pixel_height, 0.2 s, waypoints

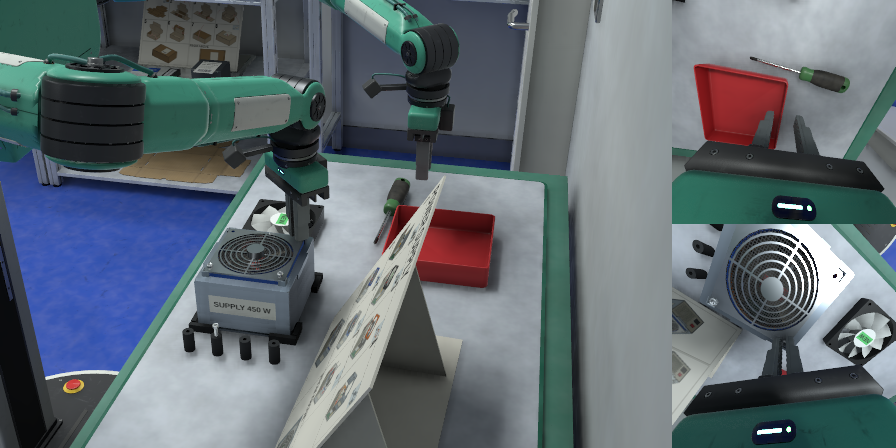R -59 675 1107, 1 100 1, -53 0 85, 7. L 146 667 1295, 0 100 0, 21 0 98, 30. Base. Camera 795, 0 52 86, 100 0 0

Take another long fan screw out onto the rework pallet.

R298228121499496500493 L423166128500500500500 B500500500
